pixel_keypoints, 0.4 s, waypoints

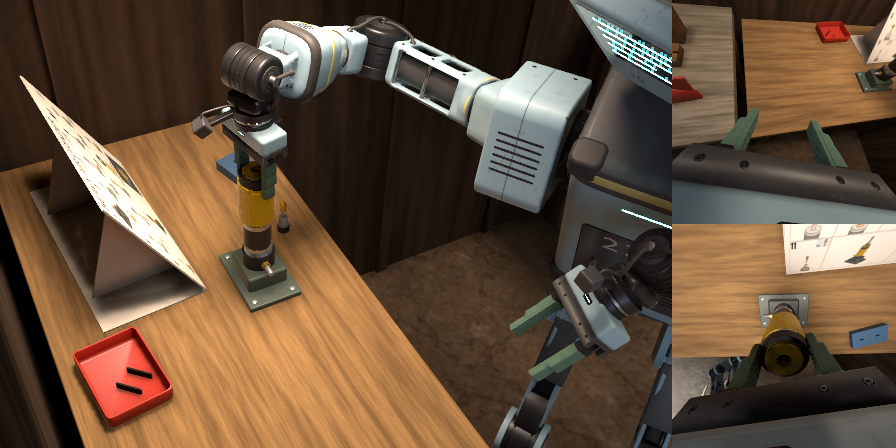R -132 -72 1312, -4 73 68, -64 -54 54, 59. L 264 169 1085, -73 58 37, -16 -67 72, 68. Base. Camera 1078, 4 -73 -68

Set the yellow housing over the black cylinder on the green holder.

R417359510432461512408430507 L766613500 B500500500
